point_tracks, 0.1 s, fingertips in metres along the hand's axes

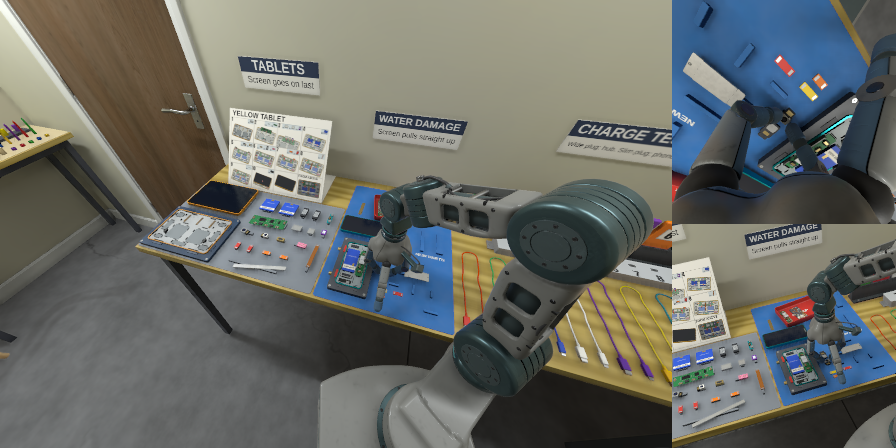R 141 137 716, 0 70 71, -96 -20 20, 13, tips 0 -16 157, 124 0 138, 0 16 157, -124 0 138. Base. Camera 632, 0 -70 -72
0: (389.7, 243.5, 0.630)
1: (388.8, 271.1, 0.712)
2: (377.6, 268.4, 0.719)
3 thumb: (0.000, -0.016, 0.157)
4 index: (0.124, 0.000, 0.138)
5 middle: (0.000, 0.016, 0.157)
6 ring: (-0.124, 0.000, 0.138)
base: (0.000, 0.000, 0.000)

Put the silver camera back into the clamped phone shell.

0: (389.7, 243.6, 0.630)
1: (388.7, 271.1, 0.713)
2: (377.9, 268.5, 0.719)
3 thumb: (0.000, -0.014, 0.157)
5 middle: (0.000, 0.014, 0.157)
